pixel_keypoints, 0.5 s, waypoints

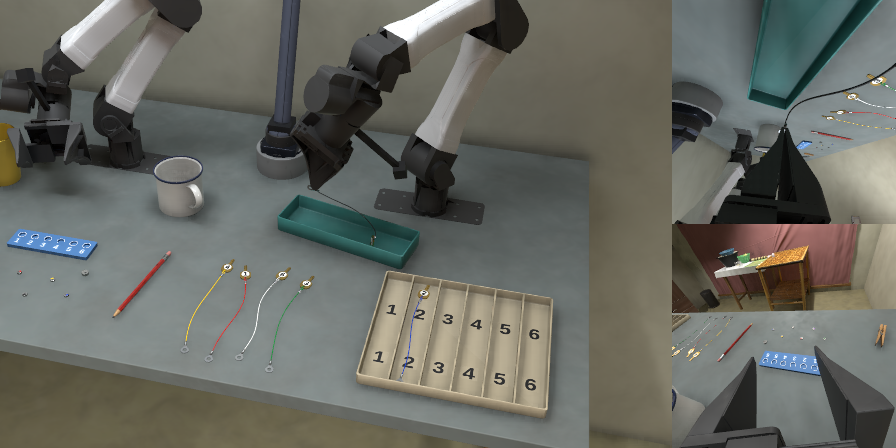R -499 -110 1471, 10 83 -55, -99 6 -10, 75. L -31 -68 1466, -60 56 58, -24 56 -79, 2. Camera 1731, 2 -80 -60

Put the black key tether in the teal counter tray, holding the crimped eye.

L503417536464478542468471539
